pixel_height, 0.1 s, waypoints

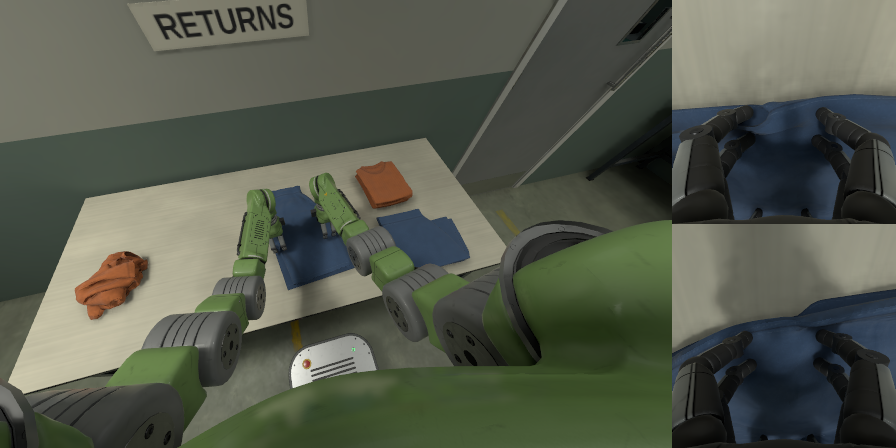R -43 812 499, 0 100 0, 32 0 -95, 70, tips 19 -42 147, 18 44 146, -18 44 146, -18 -42 146. L -236 810 433, 0 100 0, -31 0 95, 69, tips 18 43 146, 18 -42 146, -18 -43 146, -18 43 147. Base. Head -15 58. Camera 830, 0 85 53, 100 0 0

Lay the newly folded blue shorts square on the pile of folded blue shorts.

R325227013500500500500t500499500i500500500m500499500r500499500 L277239017500500500501t500500500i500500500r500500500 B501500500
